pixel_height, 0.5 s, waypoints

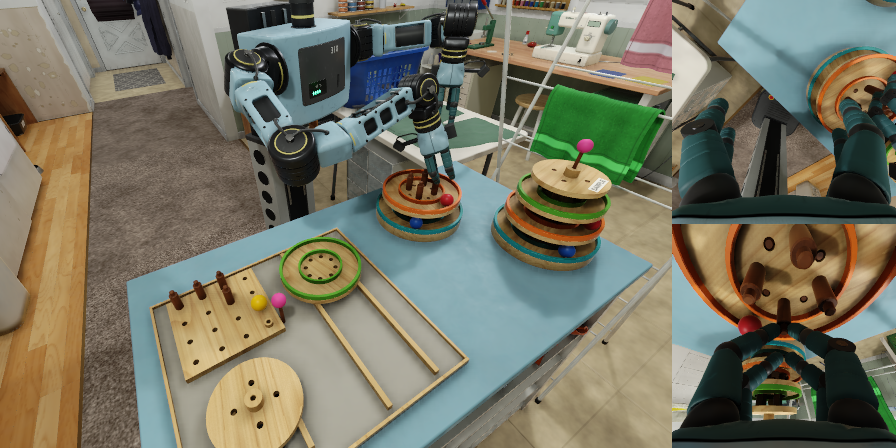R 257 418 697, 40 91 -8, 19 0 98, 6, tips 18 -11 131, 19 11 131, -19 8 130, -19 -9 130. L 288 331 881, 0 100 0, -23 0 -97, 112, tips 19 66 131, 19 -66 131, -19 -66 131, -19 66 131. Base. Camera 555, -2 63 77, 100 3 0

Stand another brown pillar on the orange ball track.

R443170147500500500504t500497500i500503500m500503501r500497501 L442113223500500500500
